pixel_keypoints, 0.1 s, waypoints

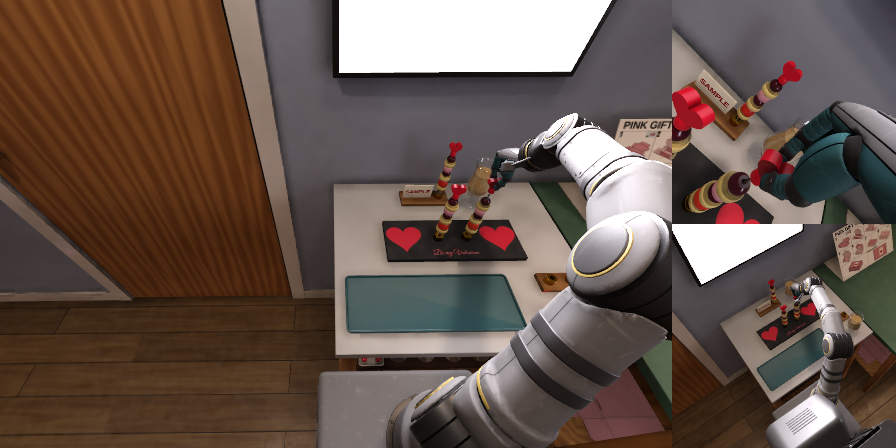R 371 -95 702, 0 65 76, -1 -76 65, 2, tips 13 29 104, 13 49 105, 6 37 54. Base. Head -1 50. Camera 696, 0 -65 -76

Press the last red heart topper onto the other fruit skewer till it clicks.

R678377514657445515655439509t500506498i501494498m500500500 B500501500 E499500
